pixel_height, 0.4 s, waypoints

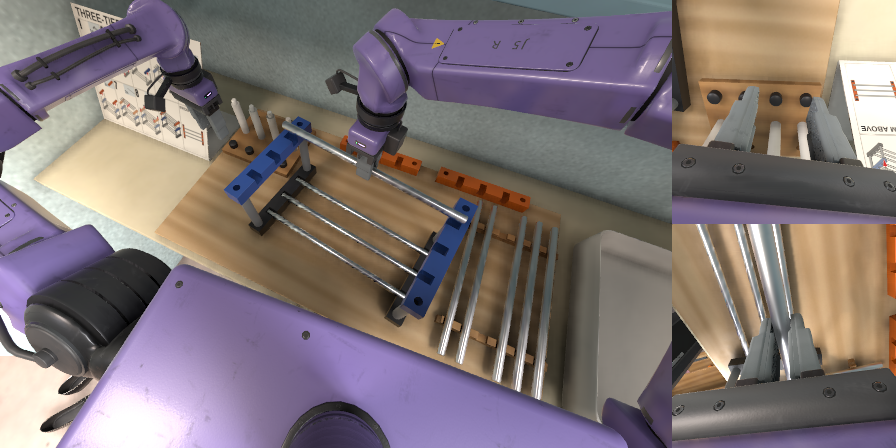R 59 405 317, -3 100 1, 54 0 84, 15. L -291 461 480, 0 100 0, -84 0 55, 49. Base. Head 20 64. Camera 634, 0 90 44, 100 0 0

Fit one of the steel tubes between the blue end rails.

R366168224500501500485 L212126173500501500500 B500500500 E499499
